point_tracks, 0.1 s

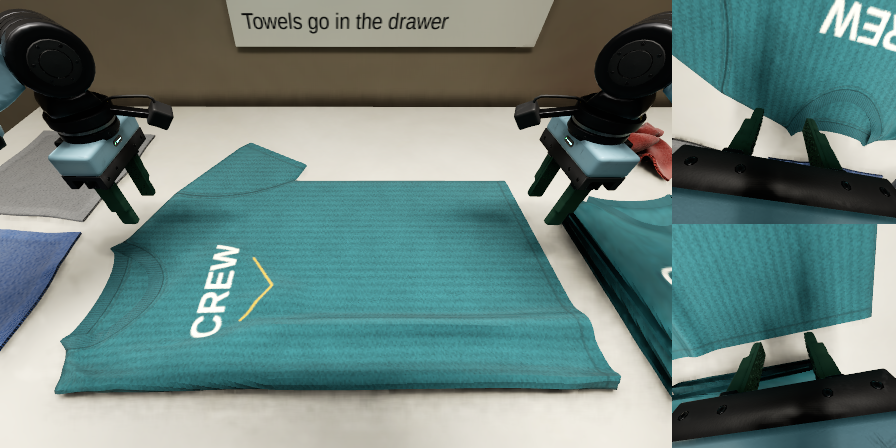R 318 -32 478, -1 67 74, 0 -74 67, 51. L -300 -34 478, -1 67 74, -1 74 -67, 50. Base. Head 0 48. Camera 1213, 0 -67 -74
0: (593.9, 131.0, 0.389)
1: (556.2, 218.6, 0.454)
2: (535.5, 186.2, 0.502)
10: (91.5, 129.9, 0.389)
11: (125.7, 217.6, 0.454)
12: (146.0, 185.2, 0.502)
base: (0.000, 0.000, 0.000)
head: (0.000, 0.837)

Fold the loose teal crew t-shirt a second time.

0: (579.1, 134.8, 0.411)
1: (545.2, 218.0, 0.476)
2: (526.3, 186.9, 0.523)
10: (104.3, 133.9, 0.411)
11: (135.1, 217.1, 0.476)
12: (153.7, 186.1, 0.523)
